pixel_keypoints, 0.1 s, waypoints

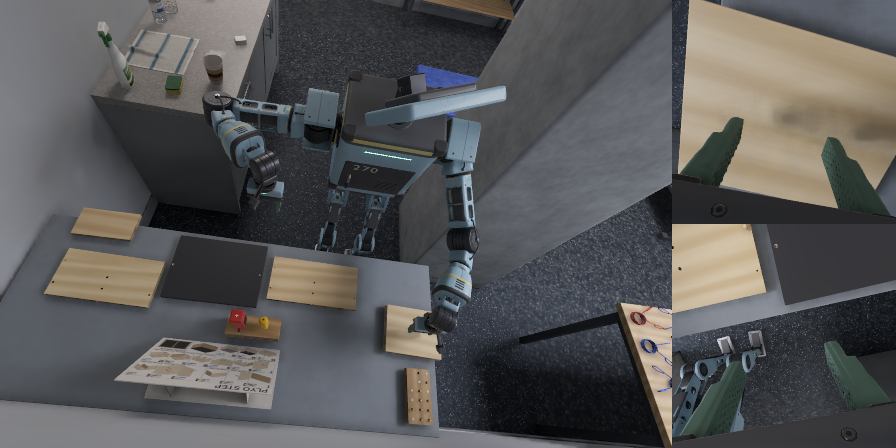R -244 -59 1121, -16 54 82, -99 -14 -10, 70. L 326 414 1241, -14 48 87, -99 -15 -7, 70. Base. Camera 2058, 15 -47 -87

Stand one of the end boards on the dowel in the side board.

R429440501443476501417471501 L592650516 B500500500
